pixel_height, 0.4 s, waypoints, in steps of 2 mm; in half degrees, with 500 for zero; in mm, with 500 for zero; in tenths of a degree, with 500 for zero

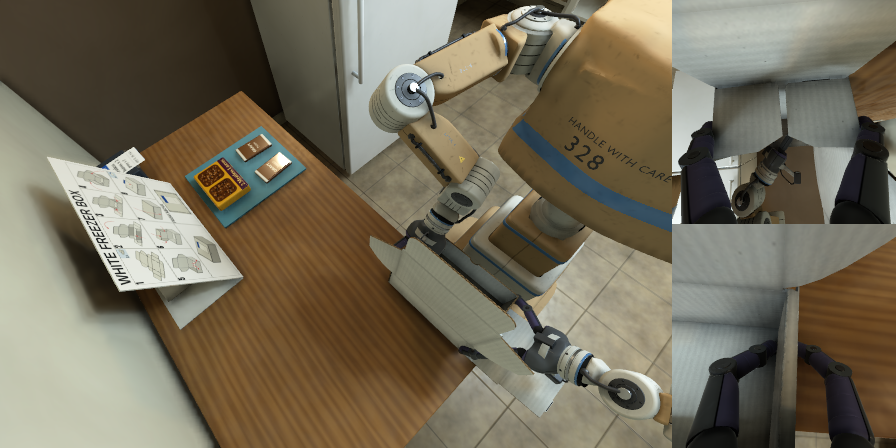R 100 731 235, -48 76 -44, -70 -2 72, 13, tips 0 -16 145, 0 14 146. L 273 702 111, -55 62 56, -74 -5 -67, 126, tips 0 88 139, 0 -84 141. Base. Camera 1574, -7 89 45, 100 8 0

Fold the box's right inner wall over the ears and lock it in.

R397271421497503507505t500497501i500502499 L487319436500500500500t500487506i500519508 B500500500
